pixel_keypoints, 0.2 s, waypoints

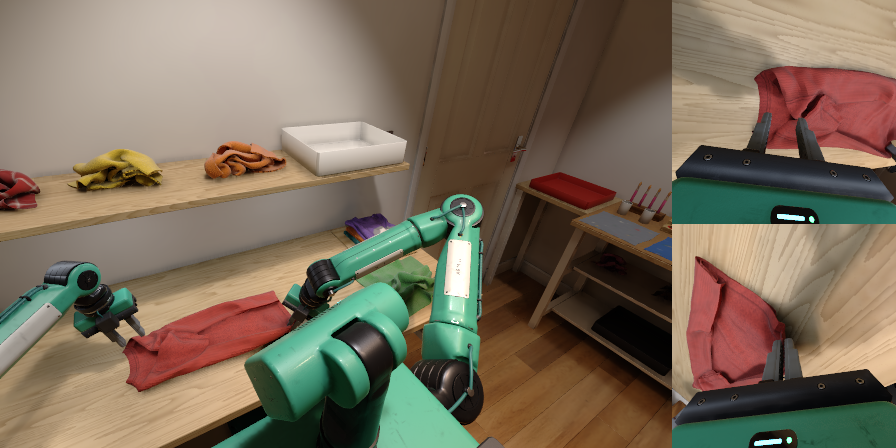R -120 278 931, -44 71 55, 85 53 -1, 4. L -494 270 809, 18 76 62, 83 -46 32, 34. Base. Camera 757, 7 -86 -51

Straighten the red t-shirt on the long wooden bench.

R470607496451643499461651497 L265620500 B500500500
